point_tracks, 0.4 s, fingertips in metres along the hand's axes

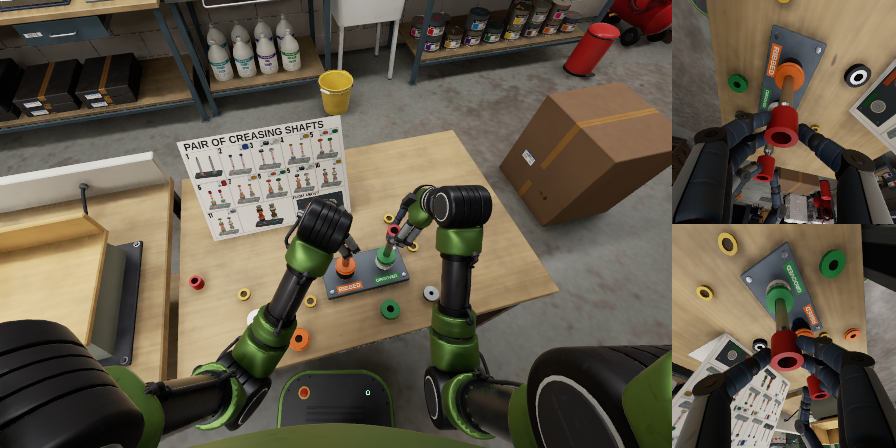R 146 17 733, -36 47 80, -18 81 -55, 24, tips 0 -20 144, 12 21 146, -12 22 146. L 25 43 718, 33 41 85, -42 -74 53, 23, tips 0 20 144, 12 -21 146, -12 -19 146. Base. Head 0 58. Camera 857, 0 -52 -85
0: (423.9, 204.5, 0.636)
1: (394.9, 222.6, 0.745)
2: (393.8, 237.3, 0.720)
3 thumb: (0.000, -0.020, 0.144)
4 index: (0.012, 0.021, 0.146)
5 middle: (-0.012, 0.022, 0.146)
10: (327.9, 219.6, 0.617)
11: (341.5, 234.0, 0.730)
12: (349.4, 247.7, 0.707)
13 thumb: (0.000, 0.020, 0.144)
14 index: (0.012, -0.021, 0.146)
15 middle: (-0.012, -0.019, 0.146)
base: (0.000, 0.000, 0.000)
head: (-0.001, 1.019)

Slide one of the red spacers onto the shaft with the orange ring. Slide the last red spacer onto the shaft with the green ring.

0: (418.5, 215.9, 0.674)
1: (391.6, 234.0, 0.779)
2: (390.8, 243.4, 0.763)
3 thumb: (0.000, -0.002, 0.137)
4 index: (0.012, 0.006, 0.141)
5 middle: (-0.012, 0.006, 0.141)
10: (328.5, 230.0, 0.655)
11: (342.5, 244.6, 0.763)
12: (347.4, 253.3, 0.749)
13 thumb: (0.000, 0.002, 0.137)
14 index: (0.012, -0.003, 0.140)
15 middle: (-0.012, -0.004, 0.141)
